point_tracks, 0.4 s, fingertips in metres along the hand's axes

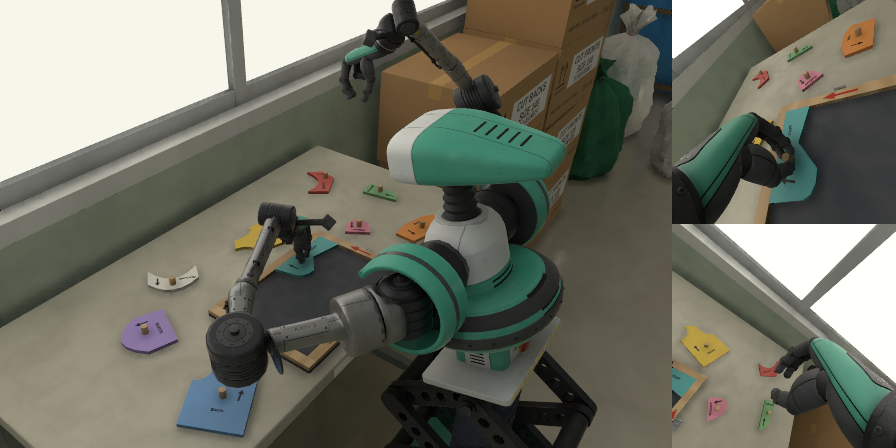R 51 -302 1428, -1 83 56, -79 -35 50, 22, tips 15 28 125, 24 65 125, 6 66 125, -10 40 66, -21 39 60. L -79 72 1434, 5 79 62, -14 62 -77, 7, tips 15 -34 124, 24 -55 125, 7 -57 125, -10 -42 57, -22 -41 52. Base. Camera 891, 1 -83 -55
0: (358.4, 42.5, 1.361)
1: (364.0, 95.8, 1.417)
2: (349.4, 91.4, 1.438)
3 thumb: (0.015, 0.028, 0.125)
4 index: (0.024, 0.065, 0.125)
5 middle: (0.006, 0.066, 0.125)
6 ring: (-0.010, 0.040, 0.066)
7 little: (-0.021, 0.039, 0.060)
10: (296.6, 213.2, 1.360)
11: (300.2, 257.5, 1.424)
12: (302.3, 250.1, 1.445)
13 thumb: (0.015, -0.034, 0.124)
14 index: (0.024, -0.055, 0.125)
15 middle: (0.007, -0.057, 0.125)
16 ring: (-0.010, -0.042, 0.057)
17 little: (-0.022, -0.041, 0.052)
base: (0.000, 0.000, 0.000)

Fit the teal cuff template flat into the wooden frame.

0: (335.0, 60.3, 1.464)
1: (338.8, 110.2, 1.515)
2: (330.1, 104.4, 1.545)
5 middle: (0.006, 0.065, 0.126)
10: (296.7, 209.6, 1.358)
11: (300.1, 255.1, 1.420)
12: (302.7, 245.9, 1.445)
13 thumb: (0.015, -0.031, 0.124)
14 index: (0.024, -0.059, 0.125)
15 middle: (0.007, -0.061, 0.125)
16 ring: (-0.011, -0.042, 0.057)
17 little: (-0.021, -0.041, 0.052)
